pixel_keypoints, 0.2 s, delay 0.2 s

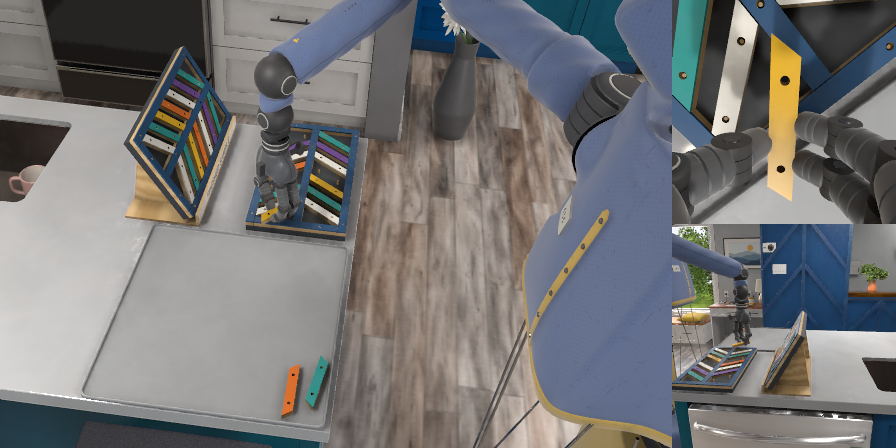R -142 -37 1739, -5 74 67, 65 54 -54, 14, tips 0 -20 176, 15 16 178, -15 17 178. Base. Camera 2149, 6 -74 -67

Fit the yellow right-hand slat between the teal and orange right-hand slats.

R441379542439435539443441542t500513495i500490496m500490496 B500500500
